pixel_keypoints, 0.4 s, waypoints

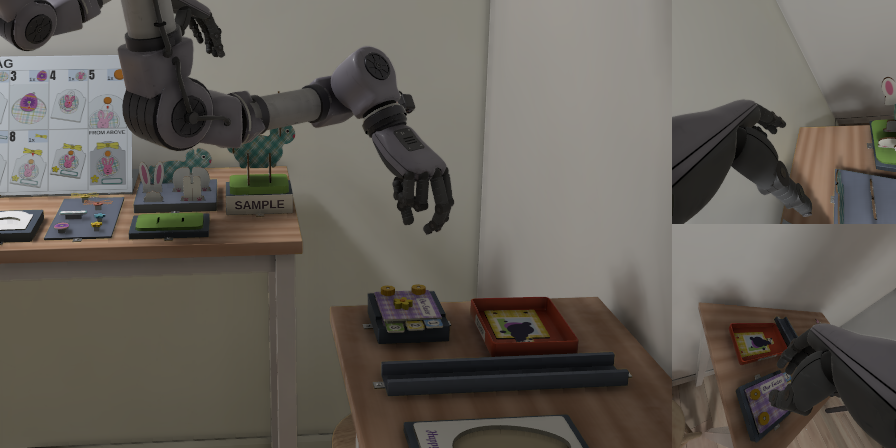R 123 -6 1516, 0 95 31, 69 23 -69, 32, tips 15 23 124, 23 71 125, 5 70 125, -11 40 66, -27 38 60. L -287 -345 2127, 0 95 31, -73 21 -65, 96, tips 15 12 123, 26 -105 124, 5 -106 125, -16 -106 122, -40 -102 103. Base. Camera 609, 0 -95 -31

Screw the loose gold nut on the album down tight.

done
